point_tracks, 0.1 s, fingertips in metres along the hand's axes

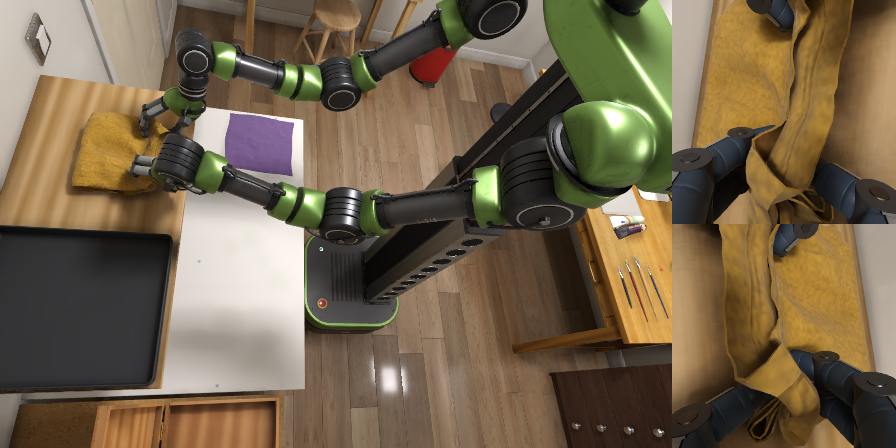R -446 -221 949, -81 52 27, -49 -37 -79, 1, tips 0 -8 143, 12 10 146, -12 11 146. L -442 -120 906, -84 -10 54, 49 29 82, 1, tips 0 7 143, 12 -10 146, -12 -12 147. Base. Camera 2041, 25 -39 -89
0: (185.0, 101.2, 0.916)
1: (153.3, 133.5, 0.957)
2: (145.8, 128.7, 0.940)
3 thumb: (0.000, -0.008, 0.143)
4 index: (0.012, 0.010, 0.146)
5 middle: (-0.012, 0.011, 0.146)
10: (175.2, 172.3, 0.842)
11: (146.9, 172.4, 0.915)
12: (138.8, 168.8, 0.898)
13 thumb: (0.000, 0.007, 0.143)
14 index: (0.012, -0.010, 0.146)
15 middle: (-0.012, -0.012, 0.147)
base: (0.000, 0.000, 0.000)

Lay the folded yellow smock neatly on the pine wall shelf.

0: (184.8, 101.1, 0.916)
1: (152.8, 133.3, 0.956)
2: (145.6, 128.7, 0.940)
3 thumb: (0.000, 0.003, 0.138)
4 index: (0.012, 0.001, 0.143)
5 middle: (-0.012, 0.001, 0.142)
10: (174.7, 172.1, 0.841)
11: (146.2, 172.1, 0.914)
12: (138.5, 168.6, 0.897)
13 thumb: (0.000, -0.002, 0.140)
14 index: (0.012, -0.001, 0.142)
15 middle: (-0.012, -0.002, 0.142)
